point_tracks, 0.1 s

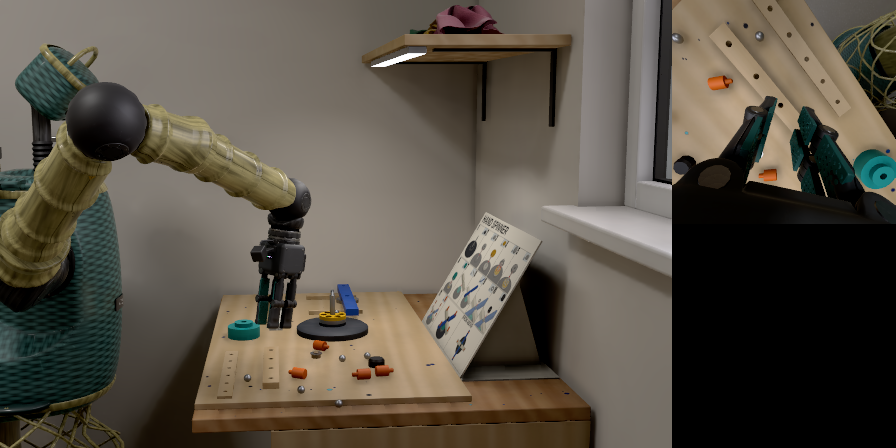R -121 182 1683, -13 99 3, -62 -11 78, 29. Camera 519, -1 -99 -14
0: (280.7, 255.3, 1.679)
1: (280.0, 318.6, 1.664)
2: (266.0, 313.8, 1.702)

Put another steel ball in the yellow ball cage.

0: (270.9, 266.0, 1.635)
1: (266.2, 330.9, 1.617)
2: (254.6, 325.3, 1.659)
